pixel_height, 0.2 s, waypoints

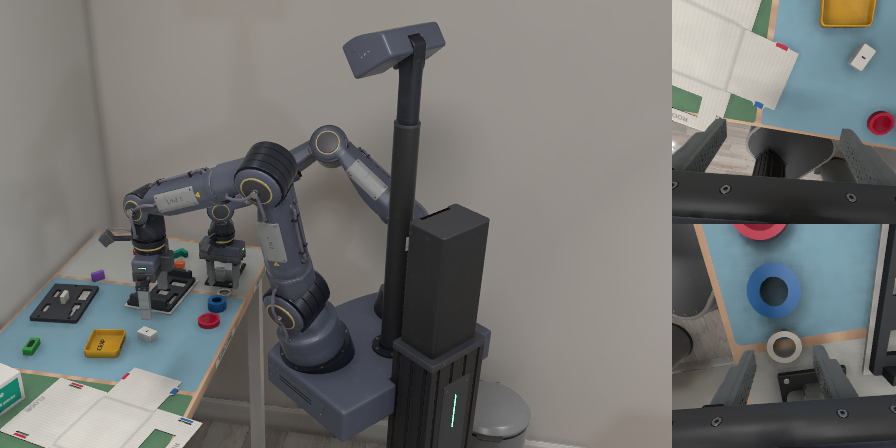R -268 1047 1712, 0 100 0, -97 0 23, 55. L -363 881 1367, 0 100 0, 7 0 100, 110. Base. Camera 1089, 1 45 89, 100 -3 0

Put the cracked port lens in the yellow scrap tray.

R222264092500522500500 L163289198500512500460 B500500500
